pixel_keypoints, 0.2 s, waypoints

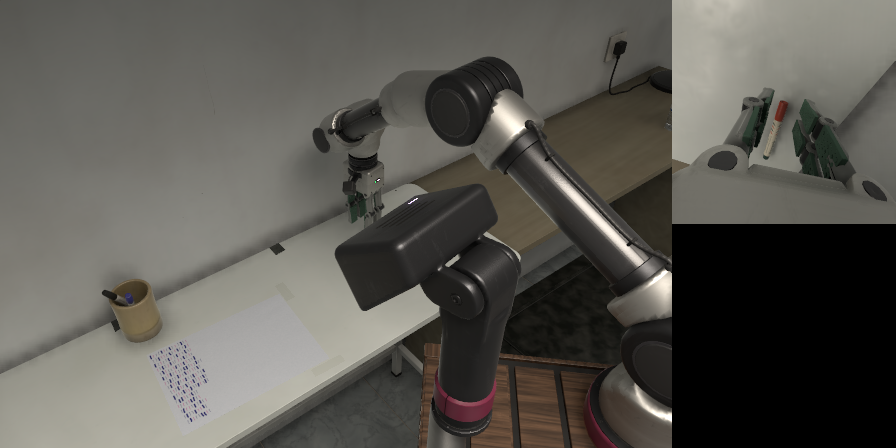R 68 -18 1331, 6 78 62, -72 -40 57, 37. Camera 887, -5 -78 -62

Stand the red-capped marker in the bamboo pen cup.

R526425502537496502519482502
